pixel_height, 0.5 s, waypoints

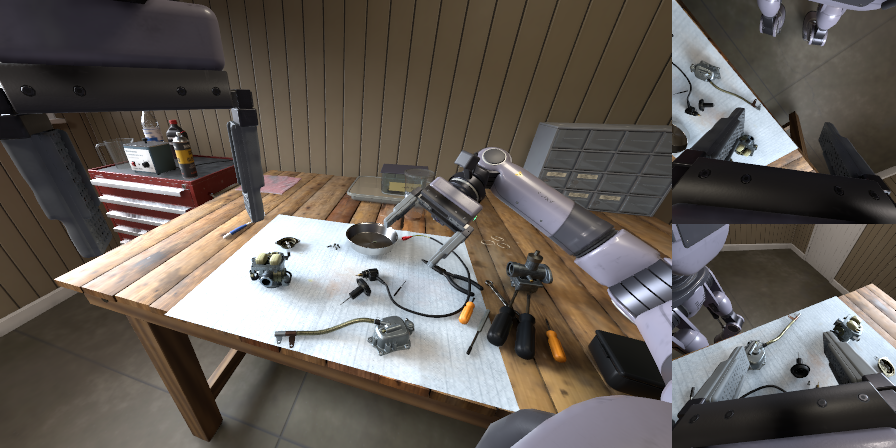R 135 232 379, -75 51 -42, -63 -39 67, 94. L -116 81 167, 0 100 0, -88 0 -47, 94. Camera 402, 0 47 88, 100 0 0

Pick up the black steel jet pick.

R324248130462529449500 L180215321500500500500
